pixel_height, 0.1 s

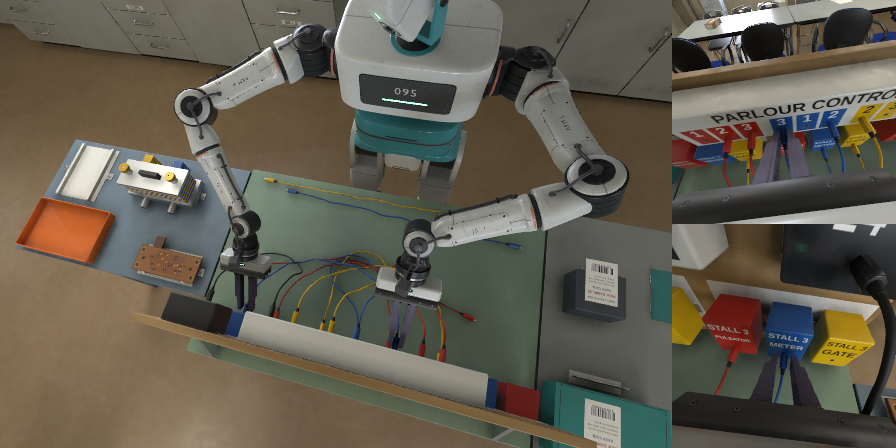R -372 1031 157, -18 70 -69, -97 0 25, 22. L 40 871 51, -18 71 -68, -97 0 25, 13. Base. Camera 1096, -10 93 36, 99 11 0

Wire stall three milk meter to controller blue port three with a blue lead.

R245304064500500500501 L395338225500500500515 B500500500
